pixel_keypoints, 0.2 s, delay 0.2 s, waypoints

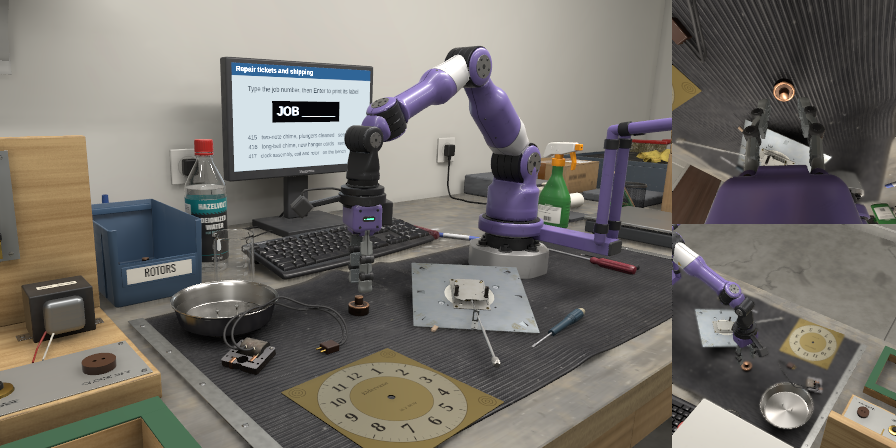R 37 82 822, -1 98 22, -27 -21 94, 34. Camera 315, 1 -98 -22

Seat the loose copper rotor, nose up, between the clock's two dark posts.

R524483506529607506518589505
